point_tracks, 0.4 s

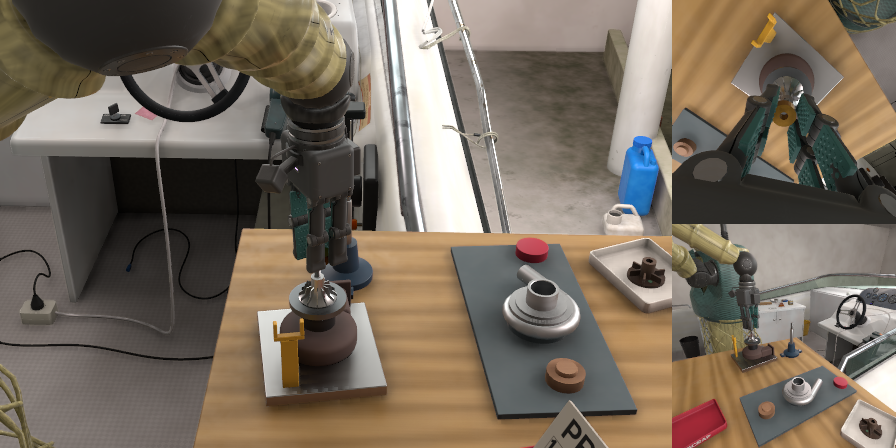R -19 28 1072, 1 84 54, -49 -46 74, 21. Base. Camera 1597, 0 -84 -54
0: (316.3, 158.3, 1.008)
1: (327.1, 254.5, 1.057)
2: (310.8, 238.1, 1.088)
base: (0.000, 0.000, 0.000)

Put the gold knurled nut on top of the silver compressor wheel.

0: (314.4, 161.3, 1.011)
1: (324.1, 256.6, 1.061)
2: (308.8, 241.0, 1.090)
